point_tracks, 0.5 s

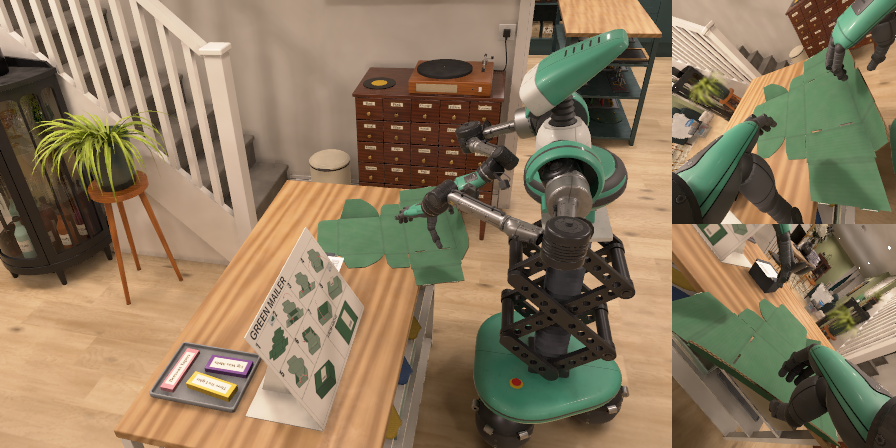R 399 -46 1799, -3 75 66, -100 -3 -2, 36, tips 15 21 125, 21 72 125, 4 72 125, -12 73 122, -27 75 109. L 255 32 1625, 7 83 55, 44 47 -77, 96, tips 15 34 109, 21 -126 110, 4 -128 111, -13 -128 107, -30 -123 86. Base. Camera 1884, -6 -83 -55
0: (466.0, 178.8, 1.720)
1: (467.6, 209.1, 1.799)
2: (450.3, 208.6, 1.798)
3: (0.015, 0.021, 0.125)
4: (0.021, 0.072, 0.125)
5: (0.004, 0.072, 0.125)
6: (-0.012, 0.073, 0.122)
7: (-0.027, 0.075, 0.109)
10: (423.5, 198.5, 1.560)
11: (434.2, 243.9, 1.581)
12: (411.8, 224.6, 1.670)
13: (0.015, 0.034, 0.109)
14: (0.021, -0.126, 0.110)
15: (0.004, -0.128, 0.111)
16: (-0.013, -0.128, 0.107)
17: (-0.030, -0.123, 0.086)
base: (0.000, 0.000, 0.000)

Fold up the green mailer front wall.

0: (461.5, 193.3, 1.757)
1: (463.4, 222.4, 1.836)
2: (446.4, 221.9, 1.835)
4: (0.021, 0.073, 0.126)
14: (0.021, -0.127, 0.110)
